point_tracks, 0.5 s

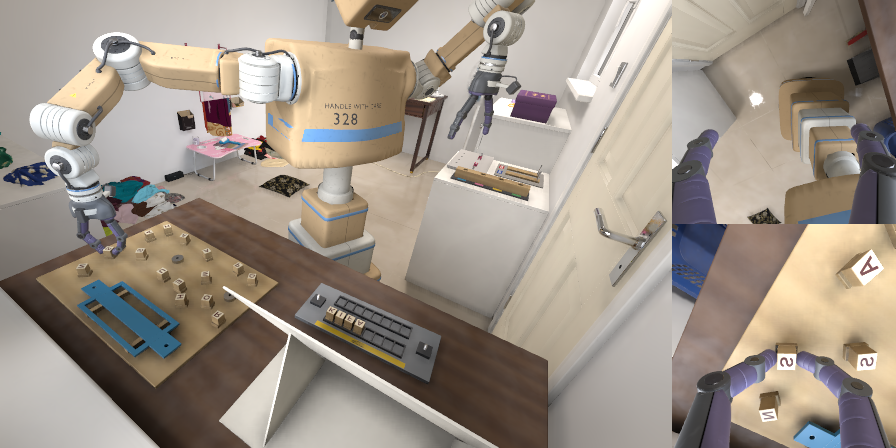R -568 62 767, -10 84 54, 100 9 5, 17, tips 0 -15 146, 0 19 146. L 361 -249 832, -10 84 54, -84 22 -50, 126, tips 0 75 146, 0 -74 147. Base. Camera 1292, 10 -84 -54
0: (90.6, 206.0, 0.702)
1: (98.7, 247.2, 0.766)
2: (114.0, 248.5, 0.768)
3: (0.000, -0.015, 0.146)
4: (0.000, 0.019, 0.146)
10: (484.9, 82.5, 0.768)
11: (451.5, 132.8, 0.796)
12: (485.1, 128.8, 0.869)
13: (0.000, 0.075, 0.146)
14: (0.000, -0.074, 0.147)
base: (0.000, 0.000, 0.000)

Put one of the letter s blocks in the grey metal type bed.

0: (89.5, 202.5, 0.697)
1: (101.2, 244.5, 0.761)
2: (109.7, 245.3, 0.762)
3: (0.000, 0.013, 0.131)
4: (0.000, -0.020, 0.124)
